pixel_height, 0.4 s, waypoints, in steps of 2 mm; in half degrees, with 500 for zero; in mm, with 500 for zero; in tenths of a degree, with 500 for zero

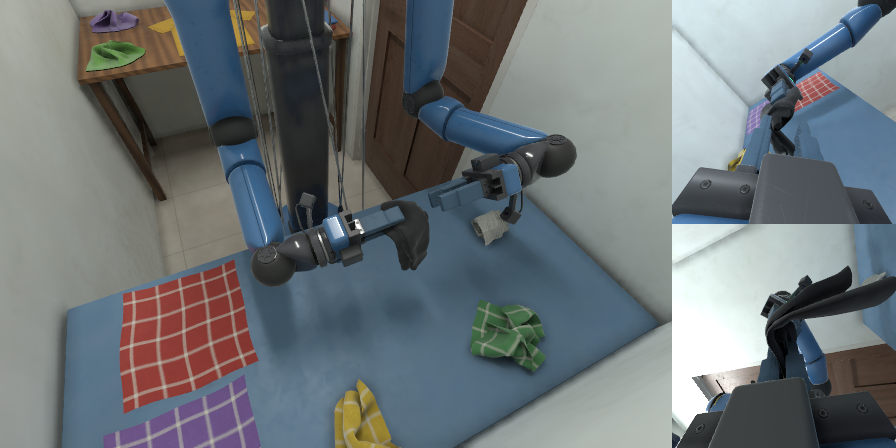R 114 450 357, 93 -16 33, 10 98 19, 10. L 198 436 390, -93 18 -33, -14 65 74, 31. Base. Camera 1444, 2 79 61, 100 -2 0

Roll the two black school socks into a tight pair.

R393219493484504492495 L441200501531494510508 B500500500
